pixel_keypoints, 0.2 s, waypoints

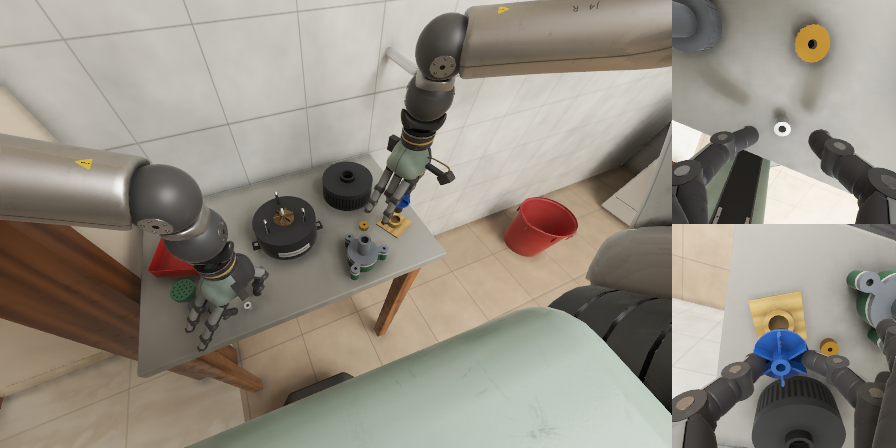R 150 -66 608, 0 61 80, -74 53 -40, 28, tips 0 -24 145, 23 78 145, 0 22 147, -23 84 143. L -187 156 535, 0 61 79, 69 -57 44, 40, tips 0 29 145, 23 -103 129, 0 -28 146, -23 -102 129. Base. Camera 557, 0 -61 -79

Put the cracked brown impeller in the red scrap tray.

R576362382570433394556441409t500518493i500500500m500471487r500505496 L382518400422555424386591412t500509500i500500501m500491500r500500500 B500500500
